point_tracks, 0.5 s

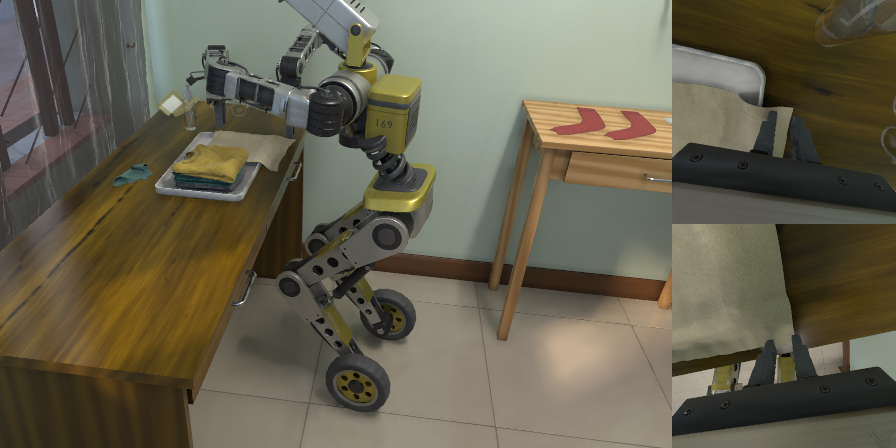R -143 -289 1833, -4 85 52, 13 -51 85, 22. L -366 -326 1844, -5 86 51, 13 -50 85, 20. Base. Camera 1484, 5 -86 -51
0: (289.7, 94.8, 1.770)
1: (288.3, 134.1, 1.815)
2: (290.9, 129.1, 1.850)
10: (217.8, 83.6, 1.783)
11: (221.8, 118.3, 1.862)
12: (218.0, 122.8, 1.827)
base: (0.000, 0.000, 0.000)

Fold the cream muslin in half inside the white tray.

0: (288.9, 96.1, 1.773)
1: (287.4, 135.3, 1.817)
2: (290.1, 130.3, 1.853)
10: (218.5, 87.0, 1.787)
11: (222.5, 121.5, 1.866)
12: (218.7, 126.0, 1.831)
